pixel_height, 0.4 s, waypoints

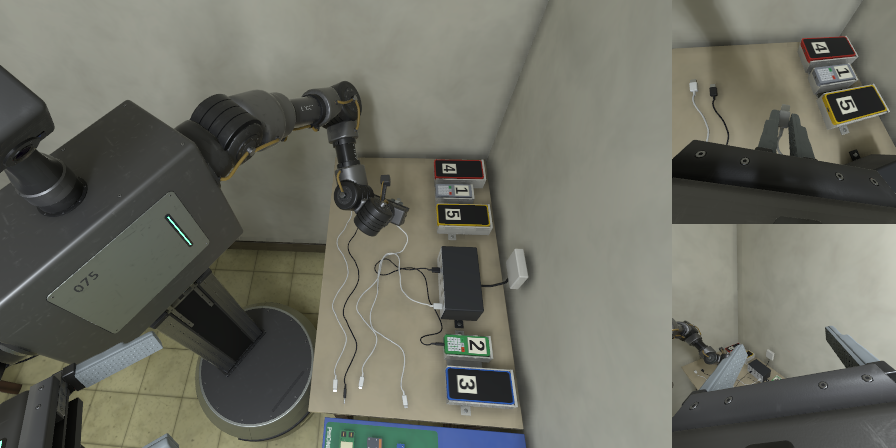R -188 358 51, 86 7 50, 48 -41 -77, 110. L 103 971 644, 36 69 63, 87 0 -49, 15. Base. Camera 1104, -6 86 51, 100 7 0

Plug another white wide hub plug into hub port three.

R151391746 L412230135498560503485 B500500500
